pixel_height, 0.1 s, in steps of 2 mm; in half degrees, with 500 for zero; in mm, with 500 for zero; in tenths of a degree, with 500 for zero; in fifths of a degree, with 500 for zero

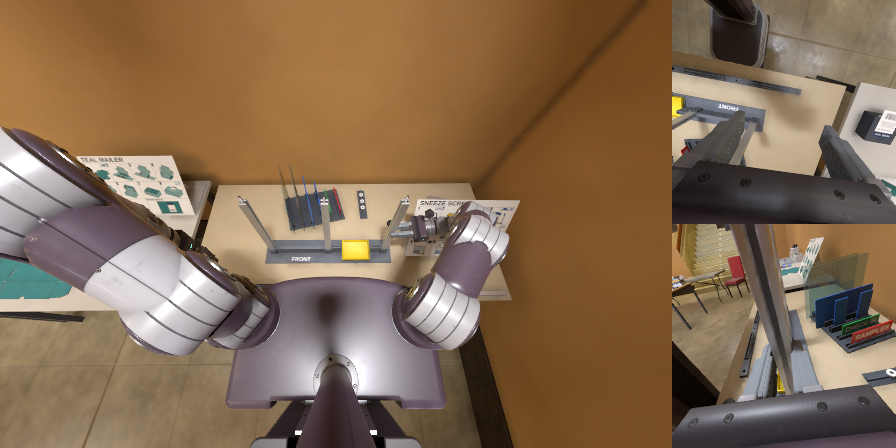R 231 810 397, -97 24 0, 0 0 100, 22. L -394 605 197, 1 100 -4, -100 1 -2, 94. Base. Head 0 62. Camera 1772, 0 88 47, 100 0 0

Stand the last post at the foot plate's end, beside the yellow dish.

R392231481500500500478 L194262584 B500500500 E501500
